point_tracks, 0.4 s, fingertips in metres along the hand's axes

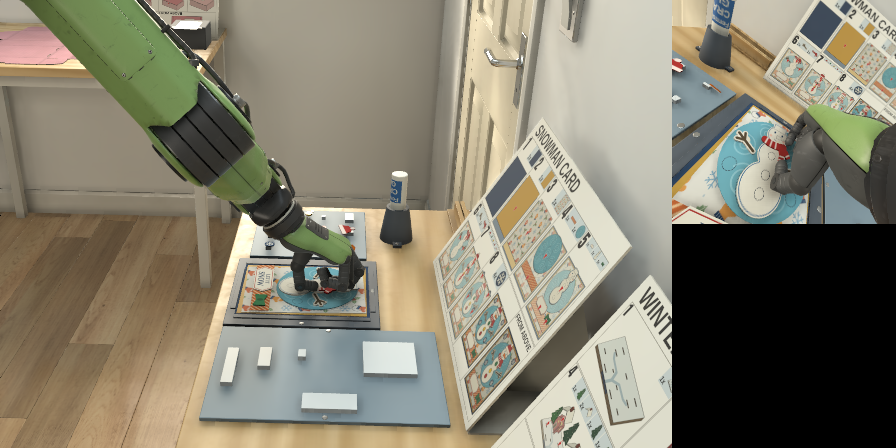R -13 107 1209, 2 89 46, 100 -2 0, 15, tips 18 26 107, 17 68 107, 6 43 74, -10 40 66. Base. Camera 645, 2 -89 -45
0: (324.8, 223.6, 1.154)
1: (315.5, 292.1, 1.209)
2: (337.8, 291.7, 1.209)
3 thumb: (0.018, 0.026, 0.107)
4 index: (0.017, 0.068, 0.107)
5 middle: (0.006, 0.043, 0.074)
6 ring: (-0.010, 0.040, 0.066)
base: (0.000, 0.000, 0.000)

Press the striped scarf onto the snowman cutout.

0: (323.9, 220.9, 1.152)
1: (313.3, 289.5, 1.208)
2: (338.4, 288.9, 1.208)
3 thumb: (0.017, 0.023, 0.106)
4 index: (0.017, 0.070, 0.107)
